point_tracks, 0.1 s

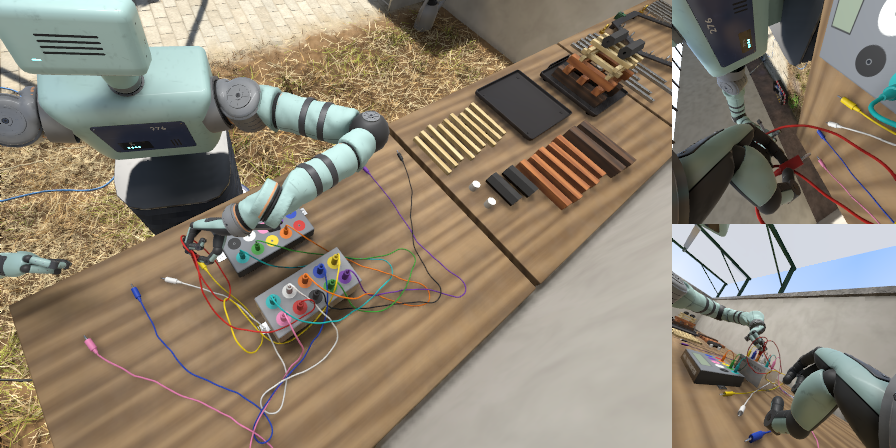R -526 80 619, 65 15 75, 76 2 -66, 11, tips 14 23 90, 14 56 92, 5 36 62. L -280 72 617, -45 88 11, 87 47 -15, 1, tips 14 -28 90, 16 -46 91, 6 -37 53. Base. Camera 1584, 14 -46 -88
0: (-20.7, 259.5, 0.529)
1: (68.4, 262.6, 0.629)
2: (71.5, 264.2, 0.609)
3: (0.014, 0.023, 0.090)
4: (0.014, 0.056, 0.092)
5: (0.005, 0.036, 0.062)
10: (218.4, 205.6, 0.604)
11: (197.5, 262.2, 0.615)
12: (189.1, 257.0, 0.618)
13: (0.014, -0.028, 0.090)
14: (0.016, -0.046, 0.091)
15: (0.006, -0.037, 0.053)
base: (0.000, 0.000, 0.000)

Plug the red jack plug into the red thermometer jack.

0: (-20.7, 259.6, 0.529)
1: (68.5, 262.7, 0.629)
2: (71.5, 264.3, 0.609)
3: (0.014, 0.023, 0.091)
10: (216.2, 201.4, 0.613)
11: (197.6, 258.6, 0.621)
12: (188.9, 254.4, 0.623)
13: (0.017, -0.045, 0.081)
14: (0.019, -0.031, 0.081)
15: (0.006, -0.037, 0.054)
